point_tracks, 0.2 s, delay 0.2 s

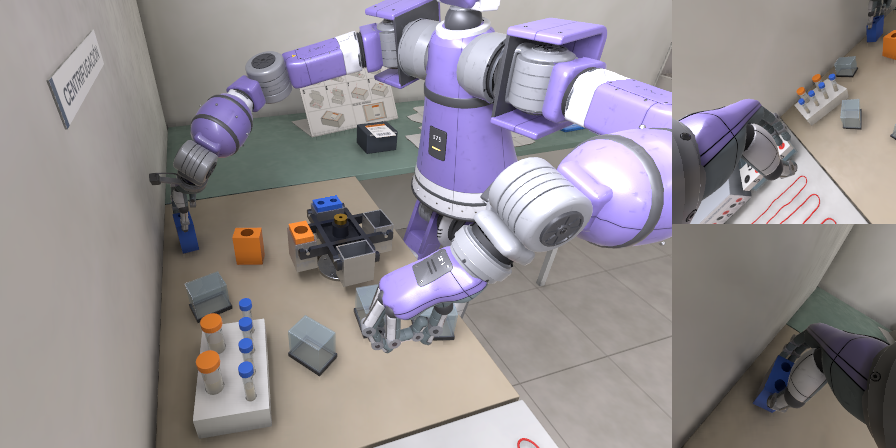R -379 -14 1037, -16 85 50, -44 -51 74, 59, tips 15 8 125, 24 83 126, 6 83 125, -10 40 65. L 86 138 516, 0 83 56, 100 -4 6, 33, tips 15 -22 124, 24 -70 125, 6 -71 125, -10 -41 66. Base. Camera 657, 0 -83 -56
0: (179.9, 172.6, 0.977)
1: (183.8, 225.4, 1.008)
2: (178.4, 209.3, 1.066)
3: (0.015, 0.008, 0.125)
4: (0.024, 0.083, 0.126)
5: (0.006, 0.083, 0.125)
6: (-0.010, 0.040, 0.065)
10: (415.9, 259.3, 0.448)
11: (426.7, 334.2, 0.517)
12: (383.7, 336.5, 0.514)
13: (0.015, -0.022, 0.124)
14: (0.024, -0.070, 0.125)
15: (0.006, -0.071, 0.125)
16: (-0.010, -0.041, 0.066)
base: (0.000, 0.000, 0.000)

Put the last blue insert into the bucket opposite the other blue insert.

0: (186.2, 160.4, 0.950)
1: (191.3, 213.5, 0.985)
2: (184.1, 201.7, 1.029)
3: (0.016, 0.032, 0.122)
4: (0.023, 0.072, 0.124)
5: (0.006, 0.071, 0.123)
6: (-0.010, 0.040, 0.061)
10: (416.0, 259.3, 0.448)
11: (426.7, 334.1, 0.517)
12: (383.7, 336.5, 0.514)
13: (0.015, -0.023, 0.124)
14: (0.024, -0.071, 0.125)
